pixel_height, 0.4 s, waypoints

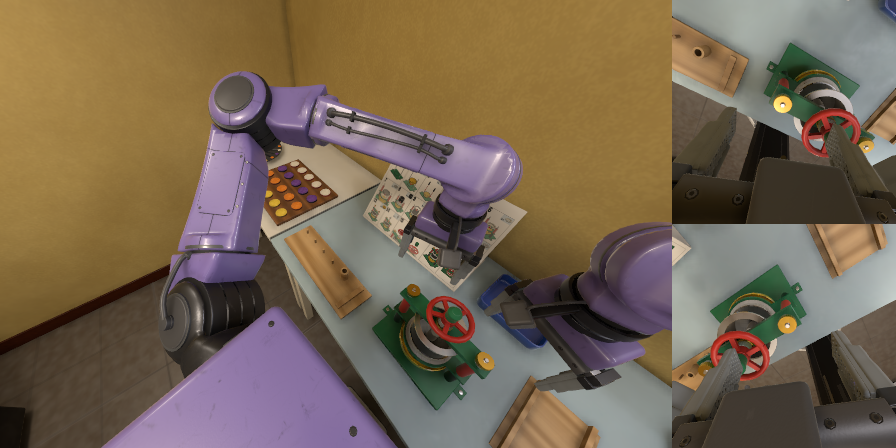R 279 376 93, 0 100 0, 25 0 -97, 94. L 181 376 237, 0 100 0, 81 0 -58, 94. Base. Head 45 48. Camera 670, 0 74 67, 100 0 0

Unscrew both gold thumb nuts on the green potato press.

R517342295500500499500 L426261295500500499500 B499500502
